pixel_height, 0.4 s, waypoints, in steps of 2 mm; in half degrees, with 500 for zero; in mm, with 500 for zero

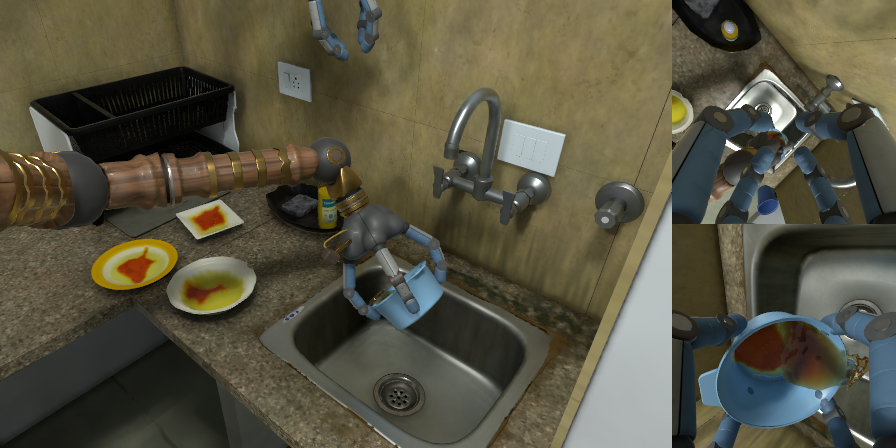R 126 607 685, 50 78 -38, -1 44 90, 116, tips 0 -67 178, 66 0 178, -1 69 179, -67 -1 179. L 30 228 960, 31 95 4, 61 -23 76, 43, tips 0 32 179, 31 0 179, 0 -31 179, -31 0 179. Camera 1589, 0 55 83, 100 0 0

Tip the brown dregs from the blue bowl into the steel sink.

R414299488479500472485t500508499i482505497m500477497r522506496 L381075656500500500501t500500500i500500500m500500500r500500500
